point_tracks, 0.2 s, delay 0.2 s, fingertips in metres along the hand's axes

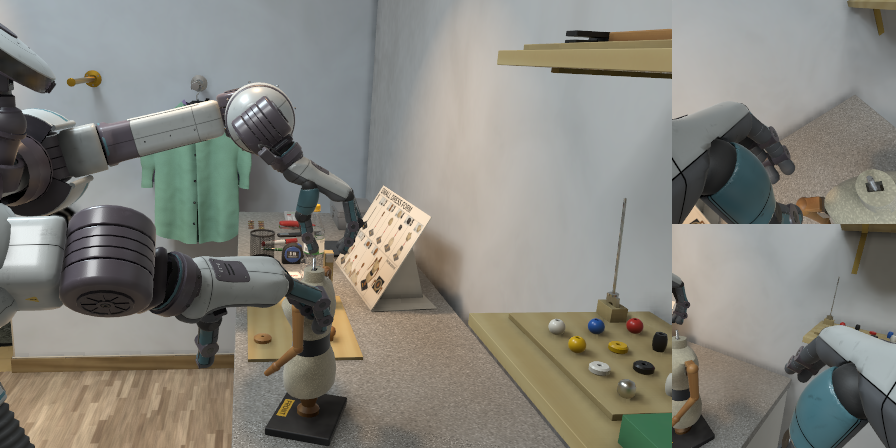R -94 137 784, 8 69 72, 92 -33 22, 119, tips 21 -14 152, 30 130 154, 6 130 155. L -15 37 1197, 1 96 27, -99 5 -16, 35, tips 21 -30 153, 33 -85 155, 9 -85 154. Base. Camera 660, 5 -97 -25
0: (241.2, 271.8, 0.698)
1: (205.4, 354.4, 0.769)
2: (311.0, 313.3, 0.799)
3 thumb: (0.021, -0.014, 0.152)
4 index: (0.030, 0.130, 0.154)
5 middle: (0.006, 0.130, 0.155)
10: (326.5, 180.3, 1.164)
11: (312.8, 243.0, 1.193)
12: (341.2, 241.4, 1.201)
13 thumb: (0.021, -0.030, 0.153)
14 index: (0.033, -0.085, 0.155)
15 middle: (0.009, -0.085, 0.154)
base: (0.000, 0.000, 0.000)

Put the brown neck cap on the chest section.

0: (241.6, 271.8, 0.698)
1: (205.8, 354.4, 0.769)
2: (311.4, 313.3, 0.799)
10: (326.9, 179.4, 1.164)
11: (312.5, 242.2, 1.192)
12: (342.2, 240.6, 1.201)
13 thumb: (0.021, -0.026, 0.154)
14 index: (0.033, -0.092, 0.156)
15 middle: (0.009, -0.080, 0.151)
